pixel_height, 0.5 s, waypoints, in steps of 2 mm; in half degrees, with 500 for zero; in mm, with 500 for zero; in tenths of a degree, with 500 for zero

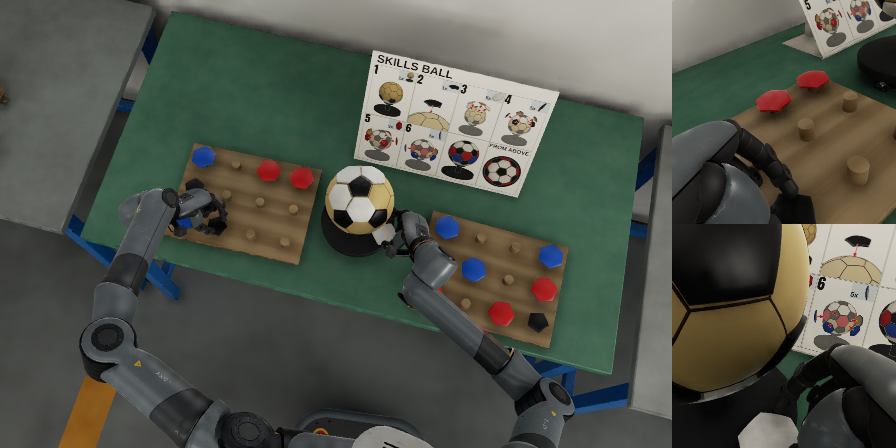R 125 1490 492, -48 87 11, 25 2 97, 24, tips 17 19 123, 26 74 125, 6 44 75, -13 40 66. L -287 1504 521, 32 92 -25, -48 -7 -87, 12, tips 17 -27 123, 25 -65 125, 6 -45 64, -14 -42 56. Base. Camera 2334, 0 95 33, 100 0 0

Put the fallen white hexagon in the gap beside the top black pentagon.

R387232420499500500501t500500500i500500500m500500500r500500500 L214222414500500500488t501490498i499508498m500500500r500500500 B500500500
